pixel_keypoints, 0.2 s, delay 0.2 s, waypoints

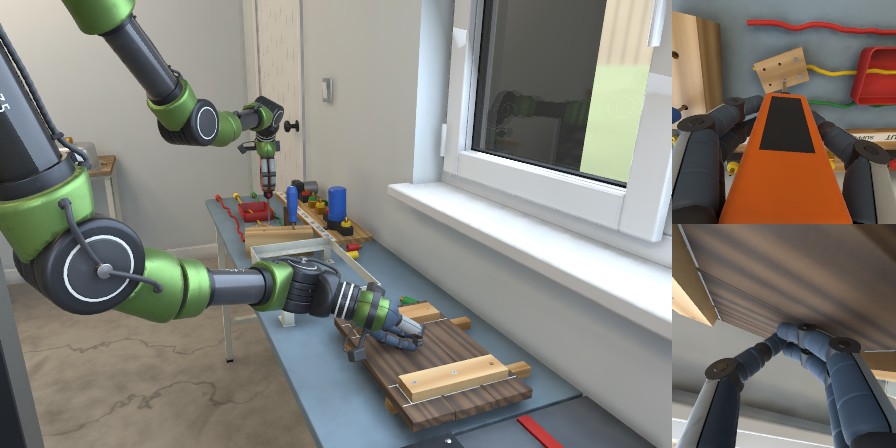R 135 203 838, 68 52 52, -67 17 72, 0, tips 0 -6 144, 12 2 143, -12 5 145. L -213 -124 1485, 0 95 31, -25 -30 92, 35, tips 0 27 144, 12 -26 146, -12 -26 146. Base. Camera 511, 0 -95 -31

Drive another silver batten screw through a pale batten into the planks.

R532630499580673499571673499t500501499i500505503m500499500 L429359489430415485432419494t500466485i500528490m500527490 B500500500
